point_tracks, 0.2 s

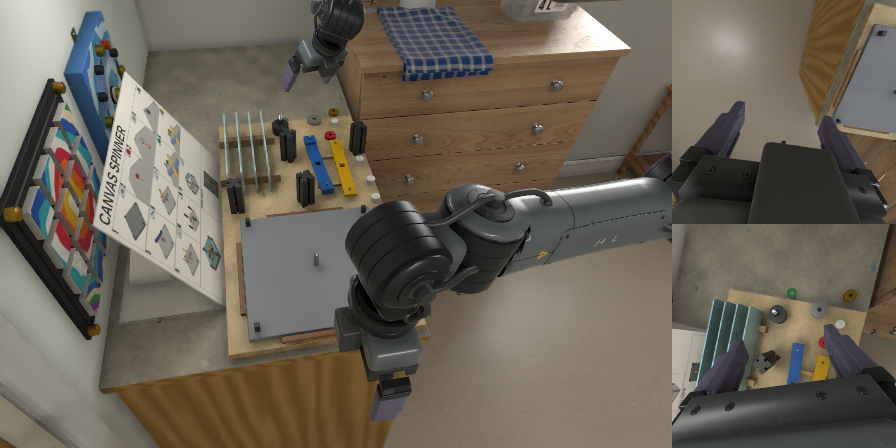R -67 -330 1064, -38 30 87, 83 -31 47, 94. L 42 164 535, -4 67 74, -19 -74 65, 94. Base. Camera 1572, 4 -67 -74
0: (324.7, 45.7, 0.960)
1: (283.8, 83.2, 1.038)
2: (326.4, 75.0, 1.091)
10: (383.8, 310.1, 0.446)
11: (360.2, 321.8, 0.572)
12: (384.5, 414.7, 0.498)
base: (0.000, 0.000, 0.000)

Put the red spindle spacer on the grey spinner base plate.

0: (324.2, 47.2, 0.977)
1: (285.6, 89.5, 1.048)
2: (328.7, 84.9, 1.102)
10: (384.1, 310.2, 0.446)
11: (360.5, 321.9, 0.572)
12: (384.8, 414.8, 0.498)
